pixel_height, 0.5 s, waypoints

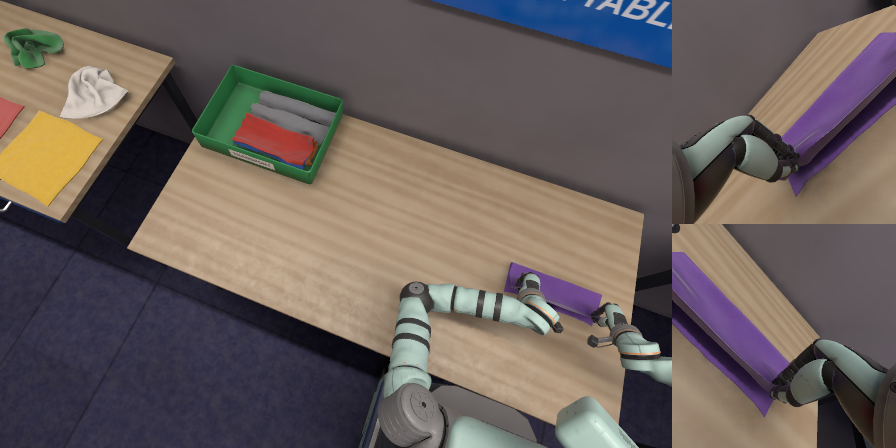R 736 1084 117, 3 100 9, 37 -9 92, 0, tips 10 30 105, 15 40 104, 3 43 105. L 541 1084 198, 4 100 9, -38 10 -92, 0, tips 12 -31 105, 20 -39 104, 4 -42 104. Base. Camera 1122, 0 94 34, 100 0 0

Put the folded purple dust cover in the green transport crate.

R626294158499500500500t505519493i502491496m501495497 L543264158499500500500t503483493i496510495m500503498 B500500500
